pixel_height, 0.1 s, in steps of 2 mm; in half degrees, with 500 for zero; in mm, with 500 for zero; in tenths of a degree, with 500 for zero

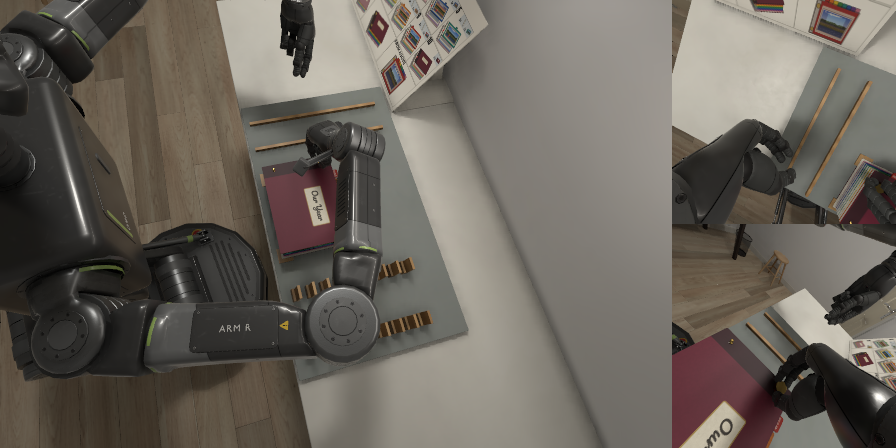R 28 711 400, 0 100 -1, -45 1 89, 11, tips 15 33 124, 24 59 125, 6 59 125, -10 40 60, -21 40 55. L -27 645 591, -15 67 -72, -16 -74 -65, 15, tips 15 -32 125, 24 -62 126, 6 -62 126, -10 -41 66, -21 -40 59. Base. Camera 1592, 9 94 32, 100 -9 0

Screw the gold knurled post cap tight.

R319158441501540500489t501513495i499494498m500493497r500501497l500501498 L297069474500500500499t500500500i500501500m500500500r500500499l500500499 B500500500
